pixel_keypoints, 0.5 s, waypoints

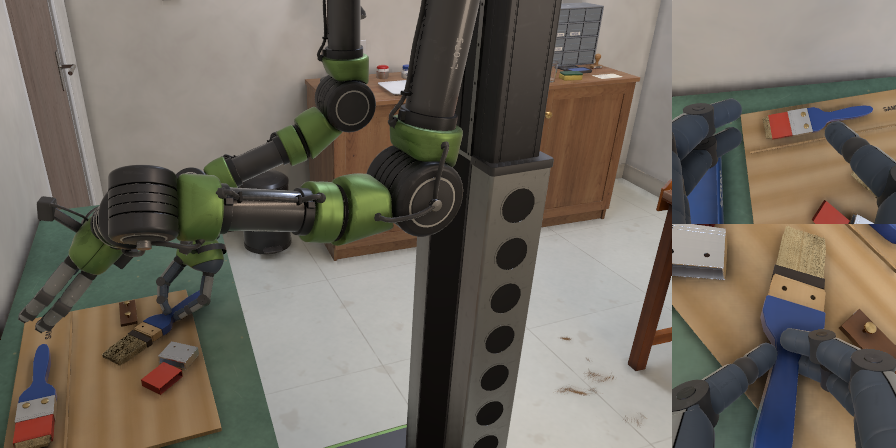R -303 161 1124, -40 89 -20, -91 -38 16, 7, tips 0 -13 145, 12 6 144, -12 15 146. L -371 97 778, -70 66 27, -8 -45 89, 61, tips 0 39 146, 12 -39 147, -12 -39 147. Base. Camera 677, -1 -89 -45

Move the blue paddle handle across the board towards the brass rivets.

R366540500346632499330622501t500495499i500505500m500505500 L269520500224585502202640497t500500500i500500500m500500500 B500500500
